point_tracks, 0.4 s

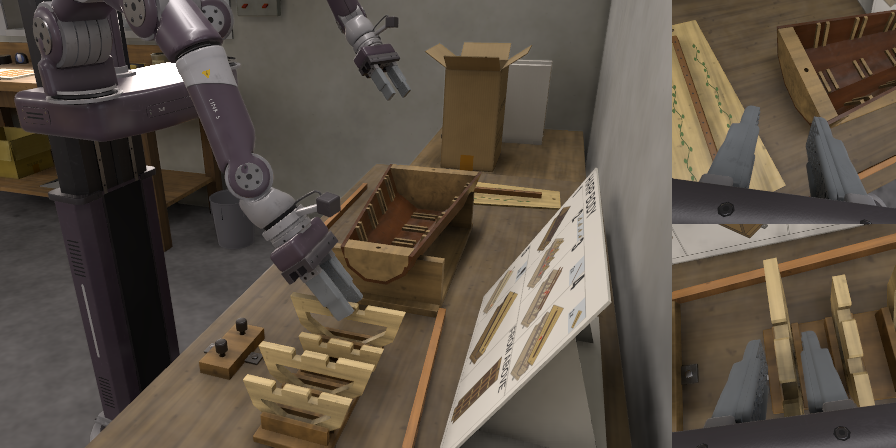R 15 112 815, 60 79 10, -36 38 -85, 30. L 143 -312 1339, 47 85 -24, -77 27 -57, 40. Base. Camera 516, -2 -92 -40
0: (293.9, 235.4, 0.803)
1: (351.0, 293.0, 0.836)
2: (339.1, 310.4, 0.794)
10: (371.0, 51.1, 1.368)
11: (386.7, 92.3, 1.322)
12: (404.9, 88.9, 1.356)
base: (0.000, 0.000, 0.000)

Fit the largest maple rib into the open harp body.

0: (293.6, 235.7, 0.803)
1: (347.3, 298.2, 0.824)
2: (342.5, 305.2, 0.806)
